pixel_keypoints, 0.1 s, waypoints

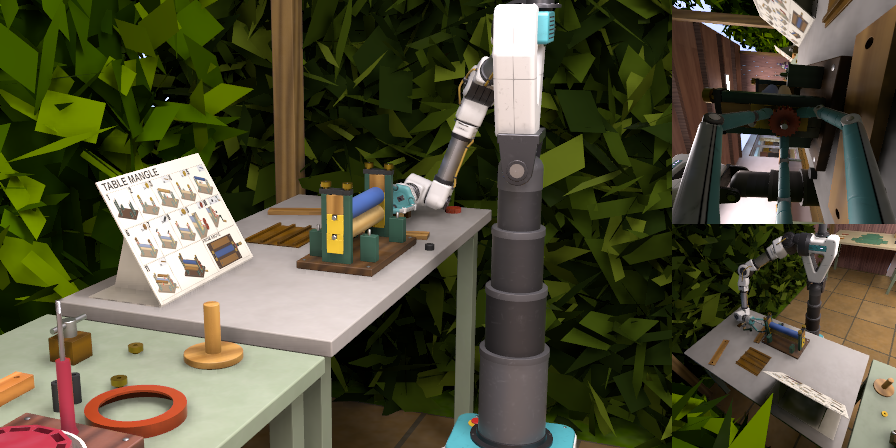R 124 -39 2486, -40 22 -89, 41 91 4, 41, tips 0 -26 199, 23 14 199, -24 14 199. Base. Camera 634, -1 -97 -24

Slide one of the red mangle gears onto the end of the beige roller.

R560463500541465500548488500t500506498i492495498m509494497 B501500500
